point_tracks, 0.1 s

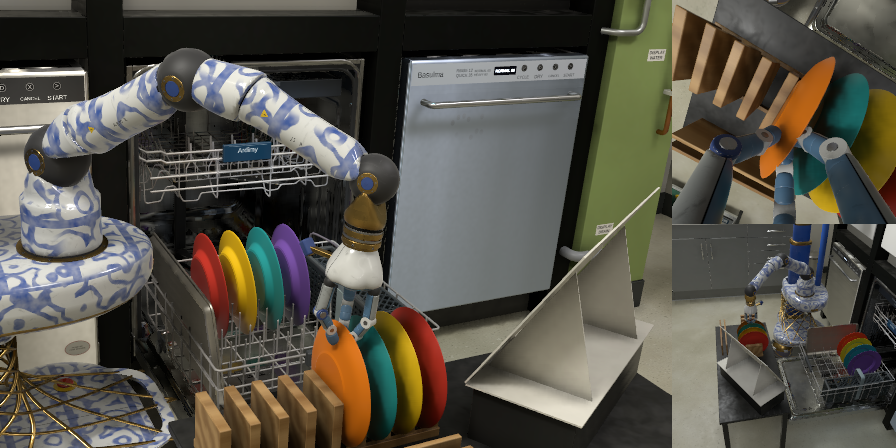R 8 170 1338, -19 94 30, 88 2 48, 2, tips 0 -12 147, 6 4 147, -6 4 147. Base. Camera 1264, 6 -93 -36
0: (355.6, 261.8, 1.303)
1: (334.1, 334.3, 1.333)
2: (346.7, 333.8, 1.344)
3: (0.000, -0.012, 0.147)
4: (0.006, 0.004, 0.147)
5: (-0.006, 0.004, 0.147)
base: (0.000, 0.000, 0.000)

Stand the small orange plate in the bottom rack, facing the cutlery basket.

0: (355.7, 260.7, 1.302)
1: (334.8, 333.3, 1.333)
2: (346.3, 332.8, 1.342)
3: (0.000, 0.003, 0.140)
4: (-0.010, -0.006, 0.136)
5: (0.009, -0.006, 0.135)
